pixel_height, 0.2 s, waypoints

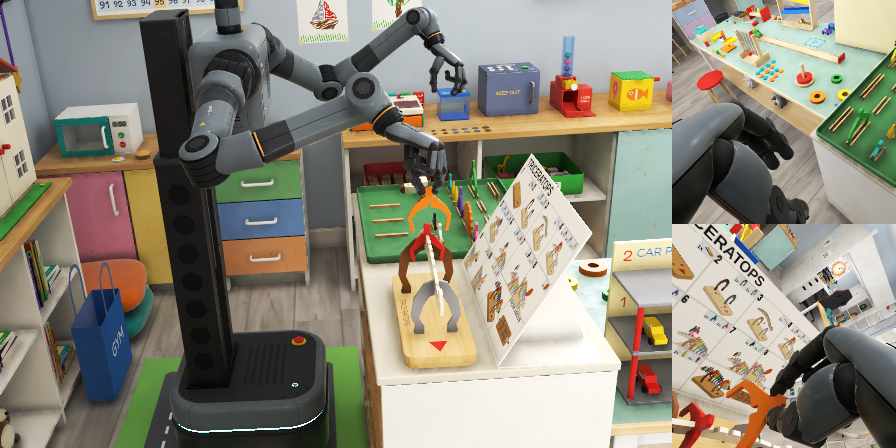R 149 533 1368, 6 95 -31, 92 -17 -34, 1, tips 17 33 123, 24 58 124, 6 44 64, -13 42 56. L 295 559 2235, -22 95 -24, -92 -12 36, 42, tips 17 -17 124, 26 -76 125, 6 -76 124, -13 -40 66. Base. Camera 814, -2 40 92, 100 6 0

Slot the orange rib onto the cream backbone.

R427203246500495500499t502508498i500492497m500500500r500500500 L444088255499500501501t500500500i501500500m500500500r500500500 B500500500
